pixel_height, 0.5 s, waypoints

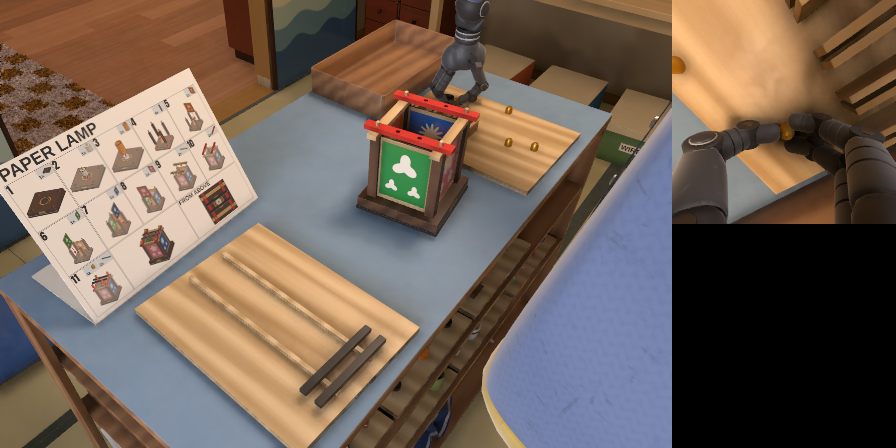R 321 781 1322, 0 100 1, -98 1 -21, 5, tips 0 -15 157, 15 13 159, -15 11 159. Base. Camera 797, 0 68 74, 100 0 0

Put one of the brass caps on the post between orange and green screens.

R457092048500500500495t500503498i500497499m500498499 B500500500
